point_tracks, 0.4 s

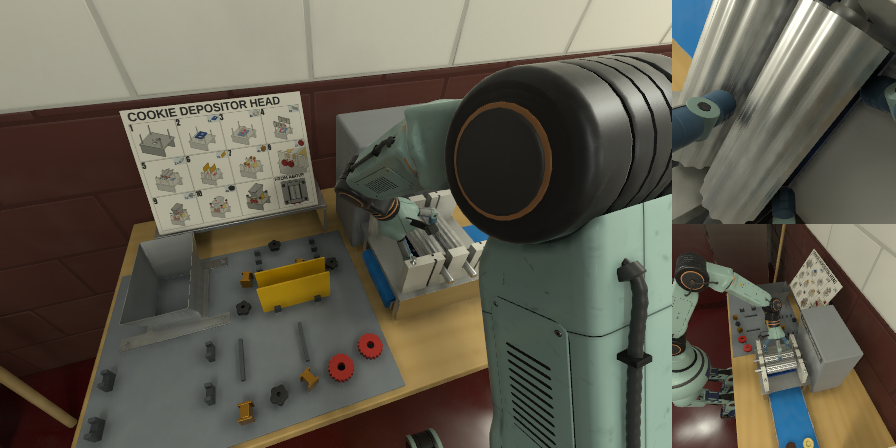R 194 34 684, 60 43 67, -75 60 28, 93, tips 0 -42 147, 52 30 147, -52 30 147. Base. Camera 1437, 0 -71 -70
0: (393.2, 214.5, 0.603)
1: (436.7, 223.3, 0.668)
2: (397.2, 250.9, 0.700)
3: (0.000, -0.042, 0.147)
4: (0.052, 0.030, 0.147)
5: (-0.052, 0.030, 0.147)
base: (0.000, 0.000, 0.000)

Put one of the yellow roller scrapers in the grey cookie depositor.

0: (383.8, 205.7, 0.576)
1: (430.1, 215.7, 0.641)
2: (389.4, 244.8, 0.672)
3: (0.000, -0.043, 0.147)
